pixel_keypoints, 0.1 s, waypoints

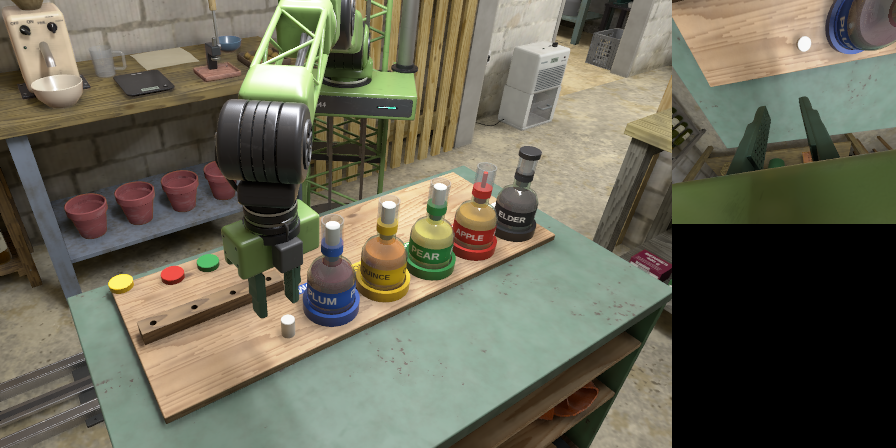R -80 110 694, -2 82 57, 80 -33 51, 38. Base. Camera 638, 2 -82 -58

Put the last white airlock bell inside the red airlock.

R437512501 B483522490
